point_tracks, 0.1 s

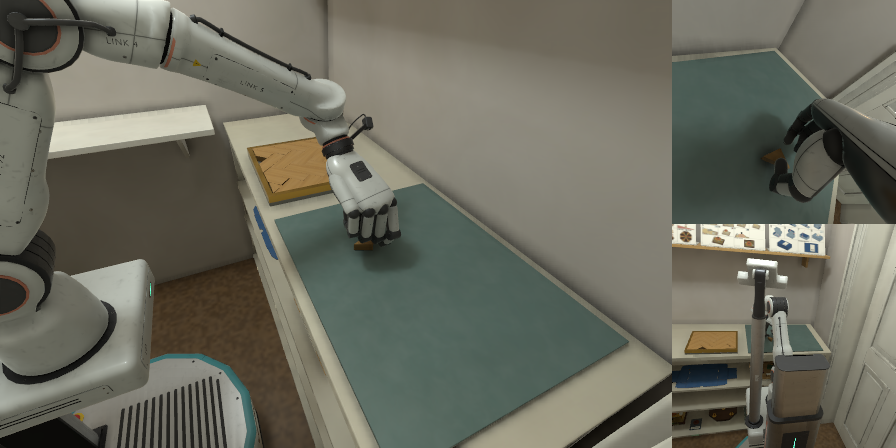R 71 29 693, 0 79 62, 61 49 -62, 16, tips 24 40 155, 24 93 157, 9 61 105, -14 57 94, -30 56 84. Base. Camera 1326, 0 -79 -61
0: (370.4, 190.1, 0.619)
1: (361.4, 231.9, 0.704)
2: (372.2, 240.1, 0.682)
3: (0.024, 0.040, 0.155)
4: (0.024, 0.093, 0.157)
5: (0.009, 0.061, 0.105)
6: (-0.014, 0.057, 0.094)
7: (-0.030, 0.056, 0.084)
base: (0.000, 0.000, 0.000)

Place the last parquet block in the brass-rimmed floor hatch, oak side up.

0: (370.5, 190.8, 0.620)
1: (361.4, 232.5, 0.705)
2: (372.2, 240.7, 0.682)
5: (0.009, 0.062, 0.105)
7: (-0.030, 0.056, 0.085)
